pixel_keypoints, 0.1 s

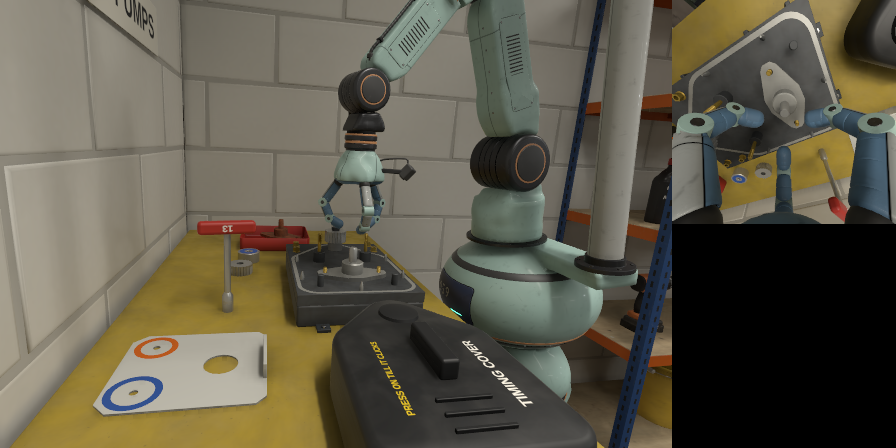R 38 10 723, -5 98 21, -73 11 -68, 49, tips 0 -33 134, 28 16 133, -29 16 133. Base. Camera 1161, 5 -98 -21

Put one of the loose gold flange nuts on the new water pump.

R522413500532503503505511497t500500499i500500500m501499500 B494500500
